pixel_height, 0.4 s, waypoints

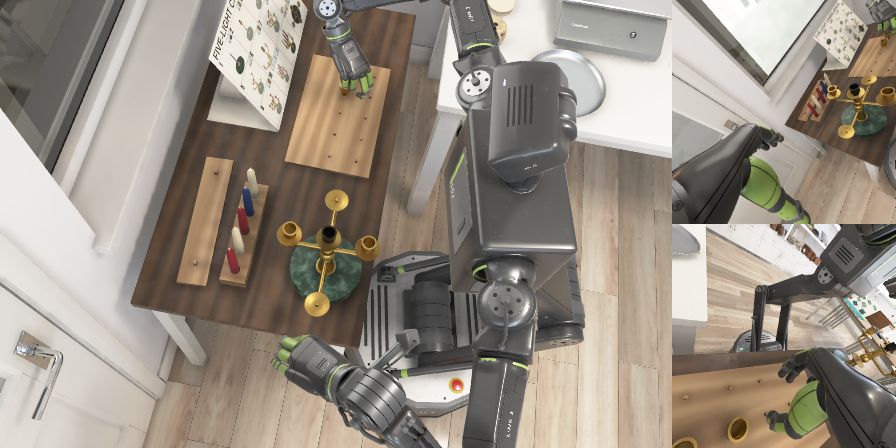R 111 1327 980, 0 100 -1, 59 -1 -80, 49, tips 15 15 124, 24 78 125, 6 78 125, -10 40 66, -22 39 59. L 23 1048 210, 0 100 0, 76 0 -65, 96, tips 15 12 123, 21 -106 124, 4 -106 125, -13 -107 122, -28 -104 102. Base. Camera 1448, 4 91 41, 100 -5 0

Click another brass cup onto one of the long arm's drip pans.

R345077075501502501501t500500500i500500500r500500500l501500500 L318367400 B500500500
